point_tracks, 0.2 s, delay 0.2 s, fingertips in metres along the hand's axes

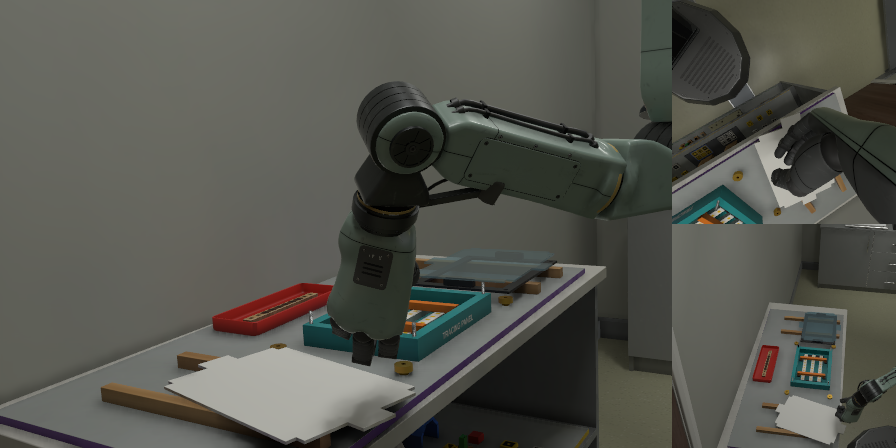R 55 112 863, 5 37 93, -28 90 -34, 17, tips 19 38 149, 30 74 150, 8 74 150, -14 48 79. Base. Camera 370, -6 -99 -15
0: (384.6, 290.3, 0.751)
1: (387.3, 305.3, 0.869)
2: (379.2, 335.4, 0.856)
3 thumb: (0.019, 0.038, 0.149)
4 index: (0.030, 0.074, 0.150)
5 middle: (0.008, 0.074, 0.150)
6 ring: (-0.014, 0.048, 0.079)
base: (0.000, 0.000, 0.000)

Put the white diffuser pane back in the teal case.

0: (432.5, 316.7, 0.720)
1: (383.2, 331.0, 0.830)
2: (388.2, 363.8, 0.817)
4 index: (0.031, 0.074, 0.150)
